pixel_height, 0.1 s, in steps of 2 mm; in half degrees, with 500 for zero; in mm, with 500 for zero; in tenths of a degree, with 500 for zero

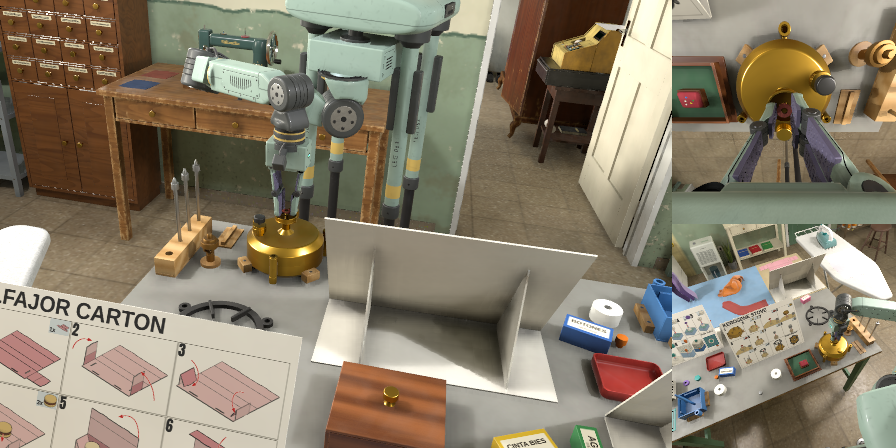R -65 548 1092, 0 100 0, -98 0 19, 18. Base. Camera 1485, 3 47 88, 100 -7 0

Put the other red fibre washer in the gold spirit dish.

R286206466500500500491
